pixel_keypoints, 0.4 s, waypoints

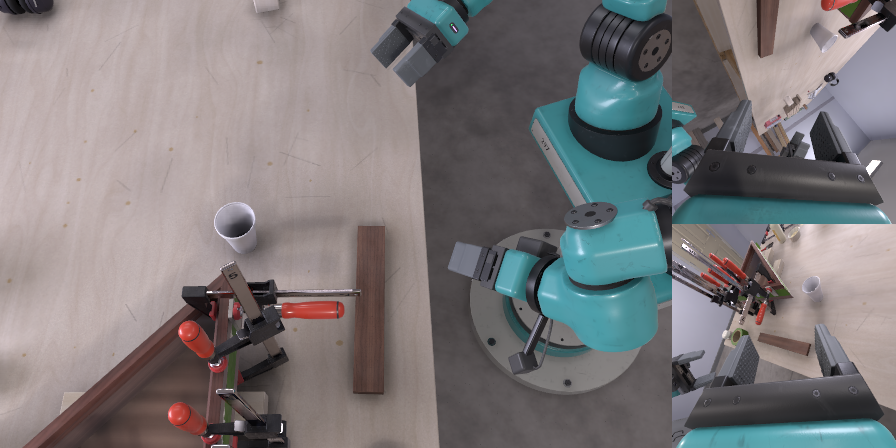R 87 -237 901, -69 70 17, -36 -53 77, 70. L 192 55 807, -52 -16 84, -79 -28 -55, 73. Camera 1923, -6 -46 -89

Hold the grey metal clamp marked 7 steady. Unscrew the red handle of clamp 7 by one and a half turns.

R584216517545320497524309505 L703620547602581519646548521
